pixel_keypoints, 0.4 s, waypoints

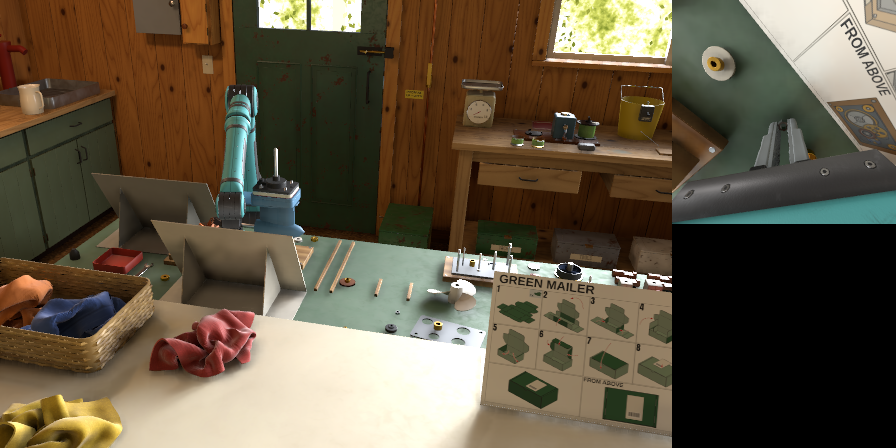R -336 147 1954, -2 91 41, -66 30 -69, 12. Base. Camera 967, 2 -91 -41

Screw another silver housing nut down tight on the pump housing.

R398483479402531479398535481 B500500500
